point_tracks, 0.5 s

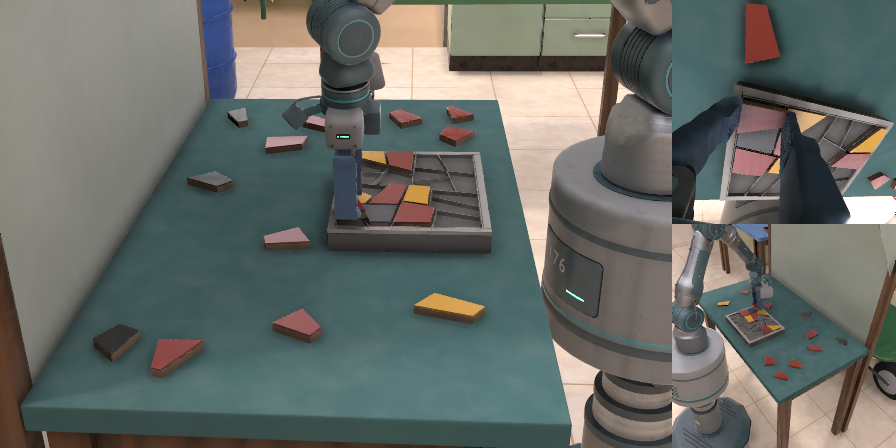R 20 -50 1295, 4 79 61, 9 -61 79, 51. Base. Camera 604, -2 -89 -45
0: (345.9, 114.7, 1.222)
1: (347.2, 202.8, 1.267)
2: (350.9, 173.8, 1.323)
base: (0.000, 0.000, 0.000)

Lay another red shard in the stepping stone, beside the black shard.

0: (345.9, 121.1, 1.226)
1: (347.4, 207.6, 1.273)
2: (350.5, 180.6, 1.325)
